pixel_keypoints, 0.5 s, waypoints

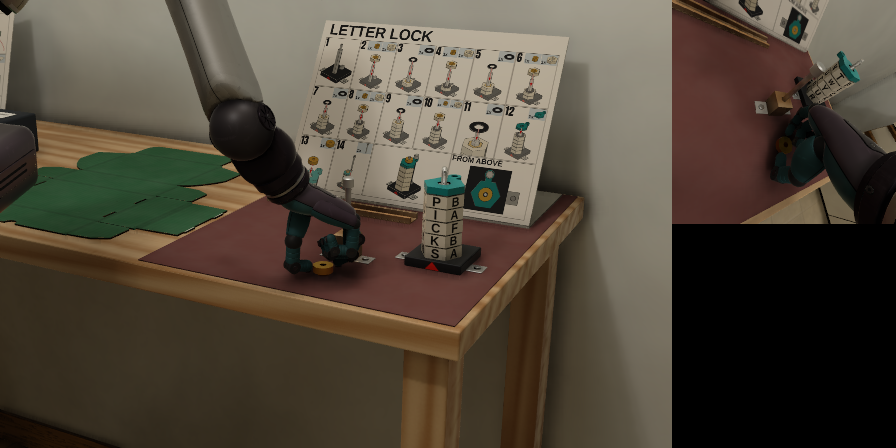R -16 63 1253, -1 95 32, 89 -14 42, 18, tips 17 24 106, 17 69 108, 6 43 74, -10 40 66, -22 39 59. Base. Camera 465, 1 -95 -32

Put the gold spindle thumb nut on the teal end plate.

R487439500477573501497568498t501504500i501492498m500500499r500500499l500499499 B500500500
